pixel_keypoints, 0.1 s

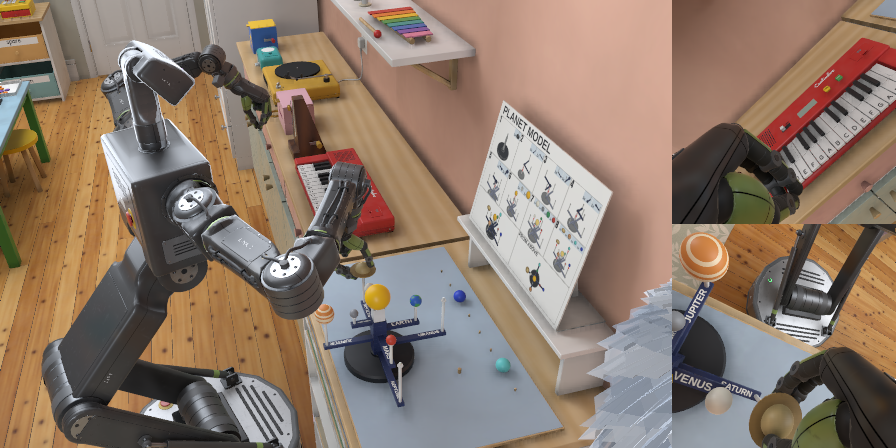R 54 94 1436, 59 63 50, -81 46 36, 27, tips 14 26 124, 25 68 125, 6 68 125, -10 43 56, -22 41 51. L -223 -288 1912, 5 84 55, -99 9 -5, 0, tips 15 -43 124, 24 -51 125, 5 -51 125, -10 -41 61, -22 -40 55. Base. Camera 1802, -5 -84 -54

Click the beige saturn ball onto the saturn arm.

R491510499534554499513571500t500495500i499504500m500504500r501500501l500500501 L417291500418350500427349500t500497499i500502500m501502499r500500500l501500499 B500500500
